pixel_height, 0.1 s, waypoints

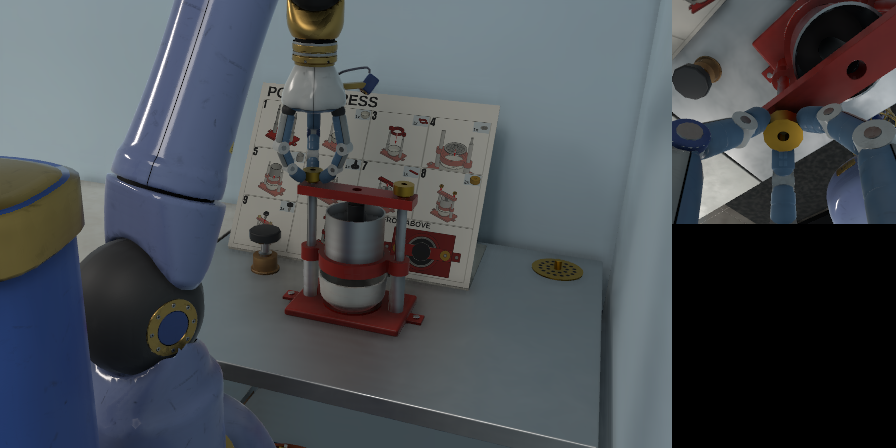R -24 304 972, 0 100 0, 2 0 -100, 23, tips 0 -20 147, 17 9 146, -17 9 146. Base. Camera 510, 1 37 93, 100 -3 0

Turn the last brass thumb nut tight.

R312169207500495500485t500503499i497498499m503498499 B500500500
